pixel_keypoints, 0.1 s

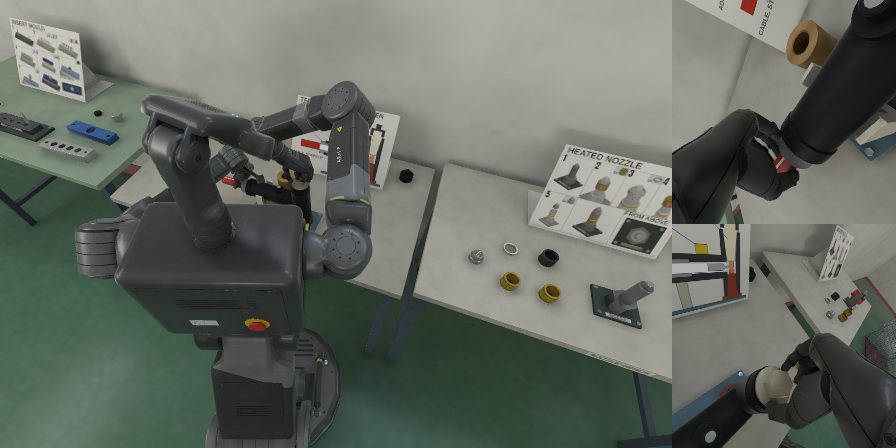R -120 -147 1084, -3 62 79, 100 -5 7, 28, tips 15 17 124, 15 76 126, 6 43 74, -10 41 66, -21 39 59. L -362 -153 1223, -48 55 69, -35 59 -72, 23, tips 15 -27 124, 21 -64 126, 5 -66 125, -13 -61 121, -27 -62 110. Base. Camera 996, 3 -61 -79

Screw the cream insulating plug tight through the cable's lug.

R461389500456437494471428508t500500500i500500500m500500500r500500500l500500501 L412405500401440504405434495t500473491i499520492m500505499r500502500l500500500 B500500500
